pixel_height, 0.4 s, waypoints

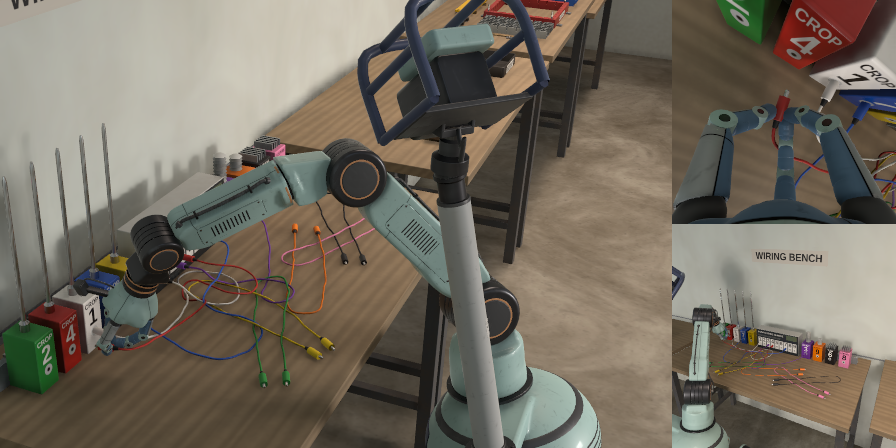R -370 944 1392, -39 91 17, 37 -1 93, 5, tips 0 -18 145, 6 4 145, -3 5 141. Base. Camera 1005, 1 45 90, 100 -3 0

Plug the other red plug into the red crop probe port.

R100349050496508505514t500521489i473484476m518486485 B500500500
